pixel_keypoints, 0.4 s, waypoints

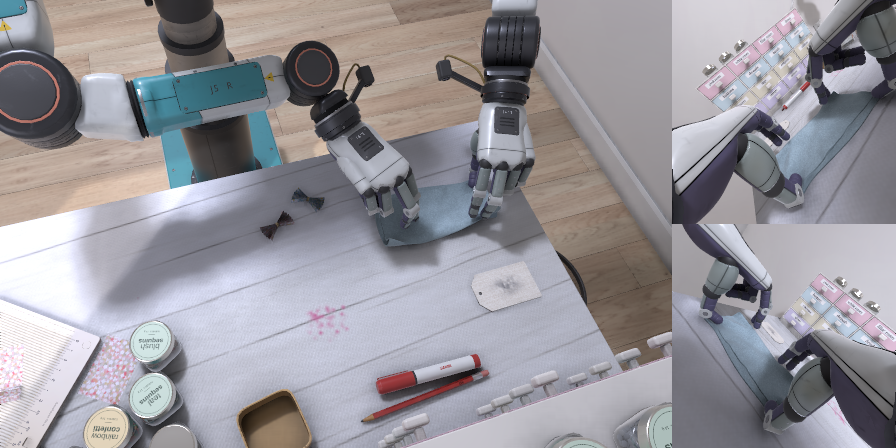R 82 -24 737, 21 69 69, 64 44 -63, 56, tips 14 9 118, 24 80 123, 6 80 123, -9 31 78, -18 32 71. L 209 -41 755, -8 77 63, 6 -63 78, 53, tips 15 -12 117, 24 -80 123, 6 -80 123, -9 -31 78, -18 -33 70. Camera 1405, 5 -48 -88

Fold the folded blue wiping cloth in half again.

R543375499536456503576493497t500492504i500499500m500498500r500500499l501500500 L662348501636433506645481497t499511504i500503500m500503499r500500499l501500501
